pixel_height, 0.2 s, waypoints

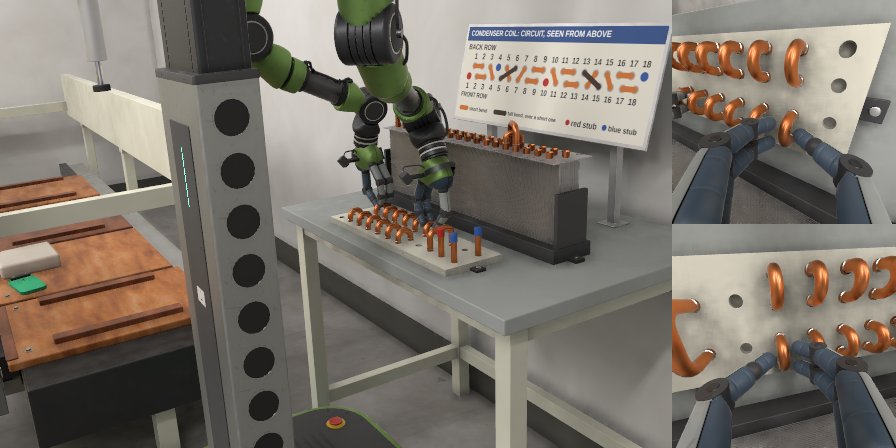R 178 476 1517, -8 98 15, -47 -18 87, 17, tips 0 -18 145, 12 17 147, -12 17 147. L 76 476 1706, 20 91 -37, -43 42 80, 18, tips 0 18 146, 12 -17 146, -12 -16 146. Base. Camera 522, -2 29 96, 100 7 0

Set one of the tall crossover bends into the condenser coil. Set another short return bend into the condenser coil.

R431220046500500500498t500502500i500498499m500498499 L379201046500500500498t500498500i500502500m500502500
